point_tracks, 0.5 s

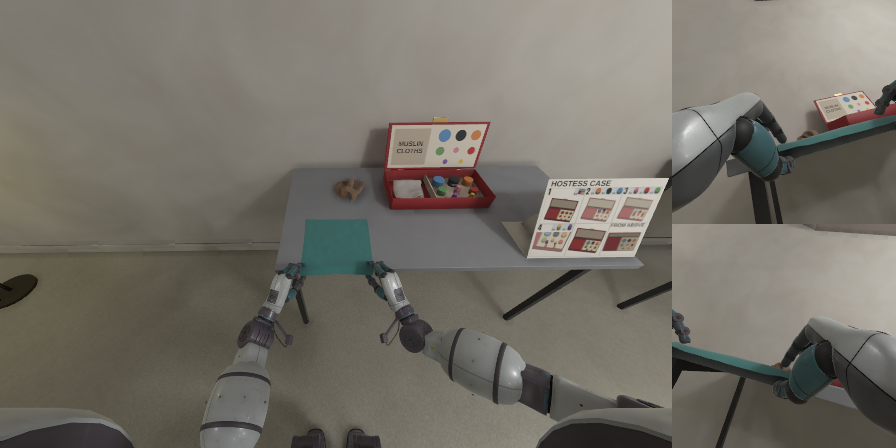R 126 175 830, -47 -29 83, 0 -95 -33, 16, tips 22 32 153, 23 84 155, 9 54 93. L -127 181 831, 46 -28 85, 1 95 30, 14, tips 22 -34 152, 23 -83 154, 8 -54 92. Base. Head 0 48. Camera 734, 0 -67 -74
0: (391.1, 287.1, 0.730)
1: (368.7, 274.3, 0.836)
2: (369.2, 265.7, 0.824)
3: (0.022, 0.032, 0.153)
4: (0.023, 0.084, 0.155)
5: (0.009, 0.054, 0.093)
10: (279.2, 288.7, 0.730)
11: (301.0, 275.9, 0.837)
12: (300.5, 267.6, 0.826)
13: (0.022, -0.034, 0.152)
14: (0.023, -0.083, 0.154)
15: (0.008, -0.054, 0.092)
base: (0.000, 0.000, 0.000)
head: (0.000, 0.837)

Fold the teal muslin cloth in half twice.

0: (391.9, 287.3, 0.720)
1: (369.2, 272.6, 0.823)
2: (369.6, 267.4, 0.816)
3: (0.022, 0.043, 0.154)
4: (0.024, 0.074, 0.155)
10: (278.8, 288.6, 0.721)
11: (300.8, 274.5, 0.826)
12: (300.4, 268.5, 0.819)
13: (0.022, -0.041, 0.153)
14: (0.024, -0.076, 0.155)
15: (0.009, -0.054, 0.092)
head: (0.002, 0.836)
